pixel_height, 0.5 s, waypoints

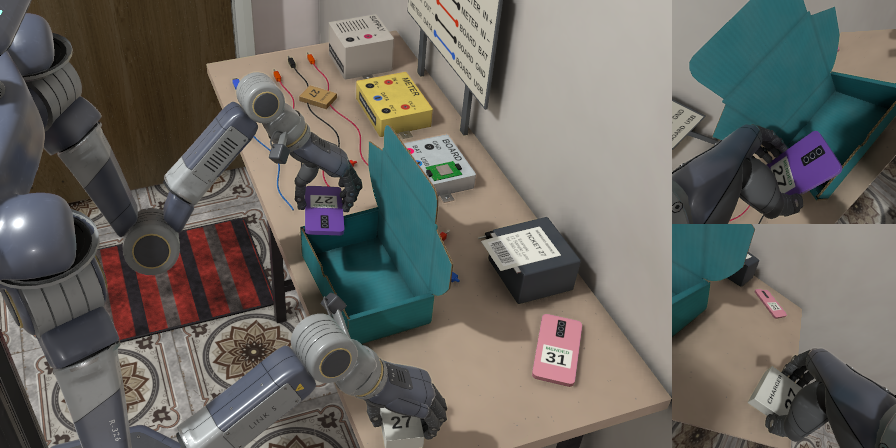R 93 1056 733, 0 100 4, 99 -1 16, 49, tips 16 12 124, 21 77 125, 4 76 125, -13 76 121, -27 75 109. L -22 1005 1142, -6 100 -4, -99 -7 -8, 62, tips 14 -8 124, 21 -84 126, 4 -85 125, -13 -82 122, -28 -80 109. Base. Camera 1118, 0 68 73, 100 0 0

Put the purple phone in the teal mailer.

R401415062500500500485t499517498i500490498m500495499r500498499l501499500 L362243101510469495485t500482499i500509500m500505500r500502500l500500500 B500500500
